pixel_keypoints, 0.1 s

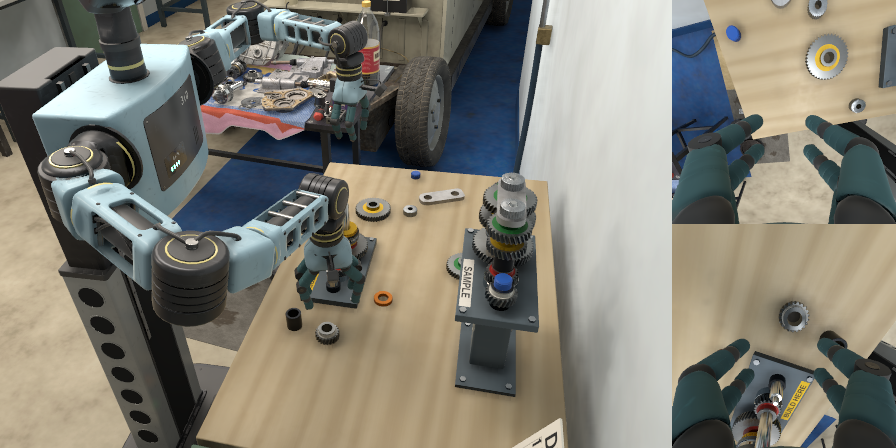R -10 129 1084, 5 79 61, -99 12 -8, 70, tips 19 -43 131, 19 43 131, -19 42 131, -19 -42 131. L 37 -232 1414, 5 80 60, -44 55 -71, 43, tips 18 30 131, 19 -30 131, -19 -30 131, -19 30 131. Base. Camera 828, -5 -80 -60

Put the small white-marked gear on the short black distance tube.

R487568473516636474465647474t500499500i500502500m500502500r500498500 L512288500508366498521348502t500500500i500500500m500500500r500500500 B500500500
